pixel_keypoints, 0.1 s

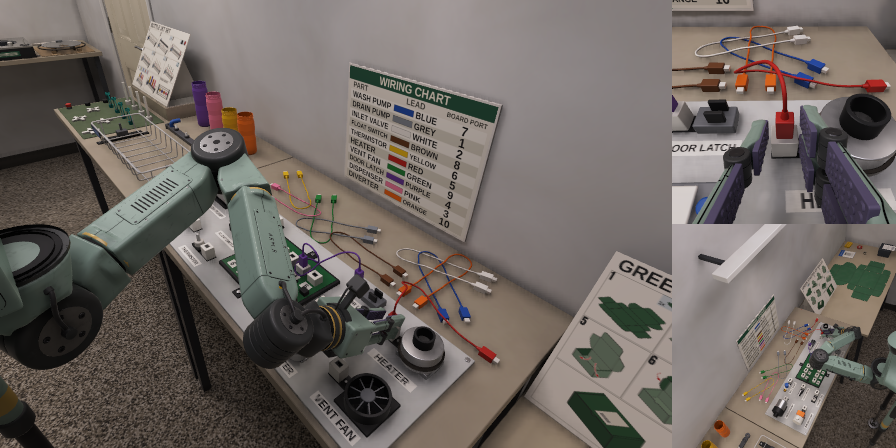R 85 170 684, 65 12 75, 64 45 -63, 26. Base. Camera 1450, 3 -82 -57

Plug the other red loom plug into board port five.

R487641441525624453546651444 B500500500
